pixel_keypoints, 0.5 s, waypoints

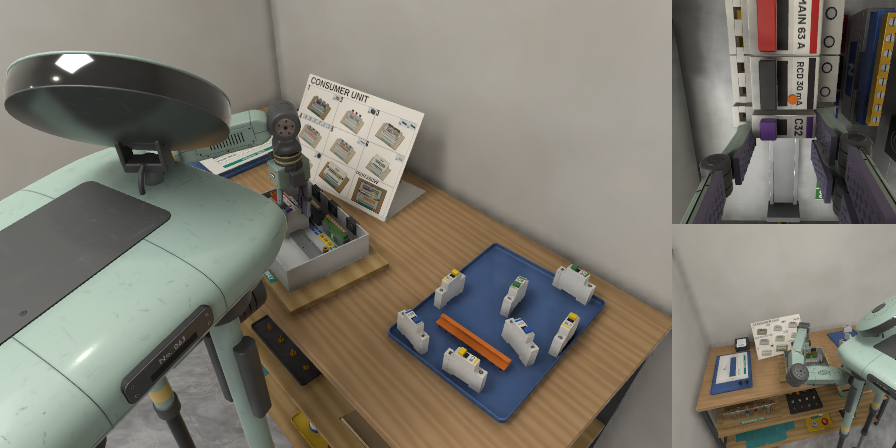R -104 -32 1198, 4 78 63, 84 -36 40, 44. Base. Camera 829, -4 -78 -63

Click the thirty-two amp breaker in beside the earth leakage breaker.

R454427510448493511467482508 B500500500
